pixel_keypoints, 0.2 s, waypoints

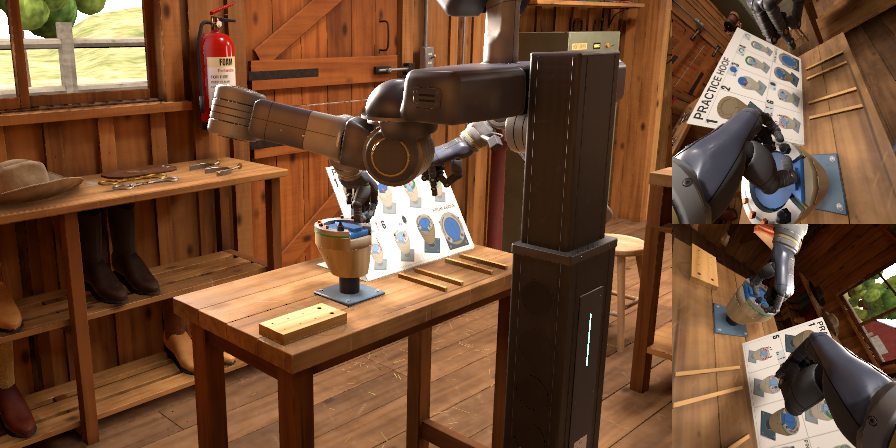R 241 -80 1798, -16 89 42, -99 -14 -9, 0, tips 21 44 80, 17 48 125, 7 44 74, -10 40 66, -22 39 60. L 67 -4 1704, 0 97 25, -39 23 -89, 12, tips 17 -27 106, 18 -66 108, 6 -44 74, -10 -41 66, -21 -40 59. Base. Camera 1394, -1 -97 -25

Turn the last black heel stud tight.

R609380500t500500500i500500500m500500500r500500500l500500500 L528419500528498499529493501t500500500i500500500m500500500r500501500l500501501 B500500500
